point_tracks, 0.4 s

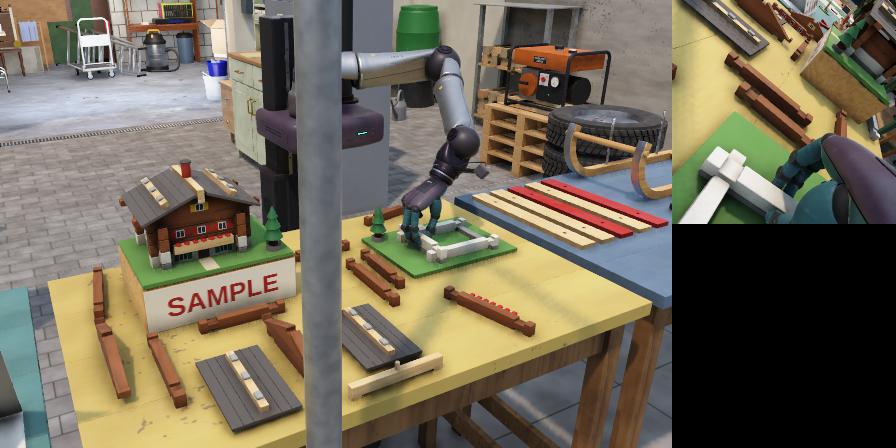R 198 30 1417, 0 93 37, -88 18 -45, 14, tips 15 32 124, 23 61 125, 7 61 125, -10 42 56, -22 42 51. Base. Camera 616, 0 -92 -38
0: (423.6, 187.0, 1.372)
1: (426.6, 234.8, 1.424)
2: (414.6, 237.5, 1.409)
3: (0.015, 0.032, 0.124)
4: (0.023, 0.061, 0.125)
5: (0.007, 0.061, 0.125)
6: (-0.010, 0.042, 0.056)
7: (-0.022, 0.042, 0.051)
base: (0.000, 0.000, 0.000)

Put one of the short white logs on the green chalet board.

0: (423.7, 187.8, 1.372)
1: (429.3, 235.0, 1.428)
2: (412.1, 238.9, 1.407)
3: (0.015, 0.024, 0.124)
4: (0.024, 0.068, 0.125)
5: (0.007, 0.069, 0.125)
6: (-0.009, 0.039, 0.059)
7: (-0.021, 0.039, 0.054)
